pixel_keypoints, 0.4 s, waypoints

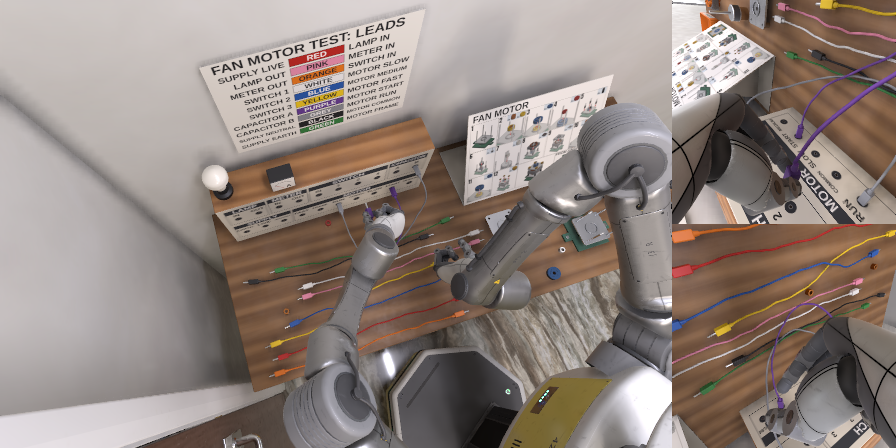R 290 57 1016, 18 -62 76, -72 44 53, 9, tips 16 33 134, 17 69 136, 7 47 80, -11 43 71. L 90 -23 1060, -43 -39 81, -90 17 -39, 1, tips 17 -39 134, 17 -63 135, 7 -49 67, -11 -46 60. Base. Camera 1187, -1 -33 -94

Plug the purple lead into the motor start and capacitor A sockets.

R624593492628534491616544495t500500500i500500499m500500499r500500499 L594489518564463518568462515t503476490i504524489m500500500r500500500 B500500500
